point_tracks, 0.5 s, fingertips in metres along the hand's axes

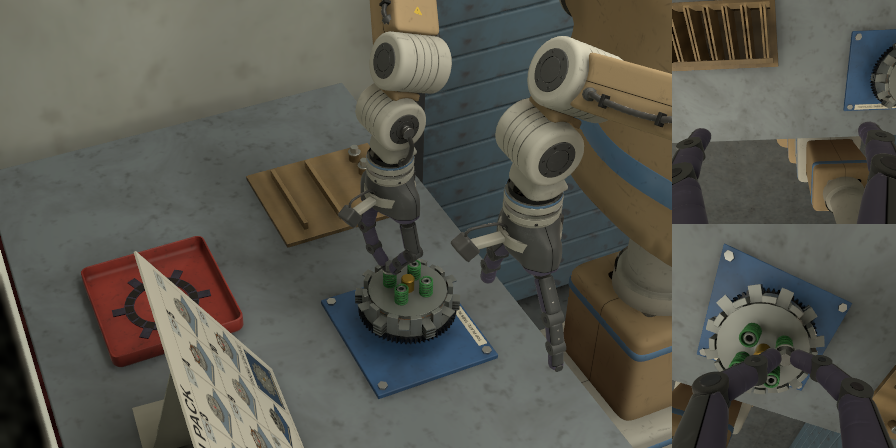R 72 50 1502, 3 77 64, -69 -45 57, 7, tips 0 -10 146, 0 13 146. L 205 100 1243, 3 77 64, -39 -58 71, 126, tips 0 75 146, 0 -74 147. Base. Camera 1128, -3 -77 -64
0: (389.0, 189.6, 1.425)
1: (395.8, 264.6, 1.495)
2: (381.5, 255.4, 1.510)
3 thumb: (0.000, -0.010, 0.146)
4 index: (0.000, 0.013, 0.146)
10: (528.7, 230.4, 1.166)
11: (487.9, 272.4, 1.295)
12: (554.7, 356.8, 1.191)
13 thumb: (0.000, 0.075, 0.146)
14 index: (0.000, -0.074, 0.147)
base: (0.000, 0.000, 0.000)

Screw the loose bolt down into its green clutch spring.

0: (388.8, 189.4, 1.428)
1: (386.2, 264.3, 1.497)
2: (391.8, 255.2, 1.511)
3 thumb: (0.000, 0.004, 0.138)
4 index: (0.000, -0.011, 0.134)
10: (528.5, 229.9, 1.166)
11: (487.8, 271.9, 1.295)
12: (554.5, 356.3, 1.191)
